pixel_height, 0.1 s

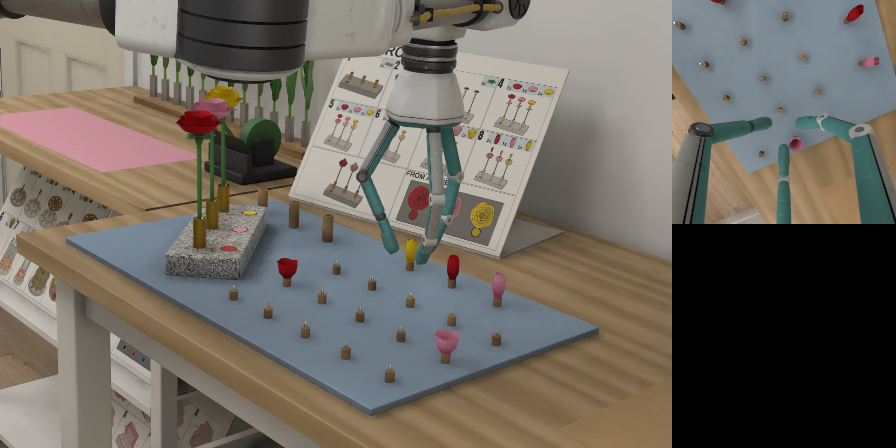R 107 390 1178, 0 100 0, 96 0 -29, 35, tips 0 -24 200, 21 12 200, -21 12 199. Base. Camera 515, 1 30 95, 100 -5 0

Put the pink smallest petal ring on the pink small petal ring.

R441289090500499499501t500500500i500500500m501500500 B500500500
